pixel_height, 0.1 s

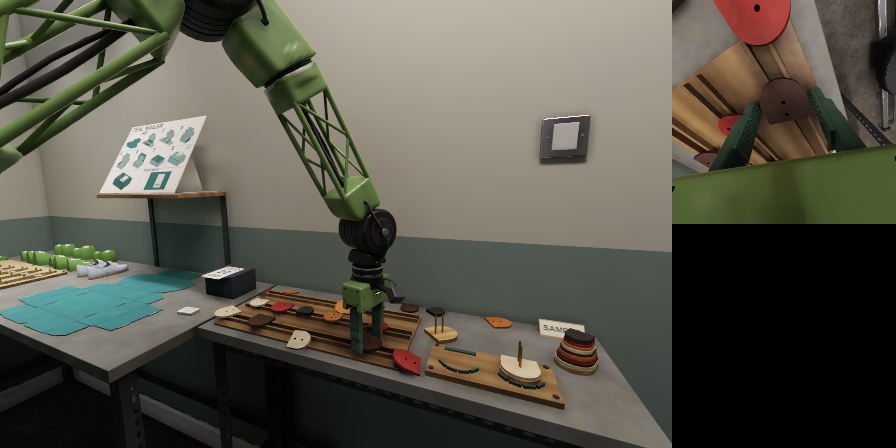R 60 337 595, 0 100 0, -64 0 -77, 65. Base. Camera 357, 0 14 99, 100 2 0

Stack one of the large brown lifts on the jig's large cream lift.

R367341020500500500483 B500500500
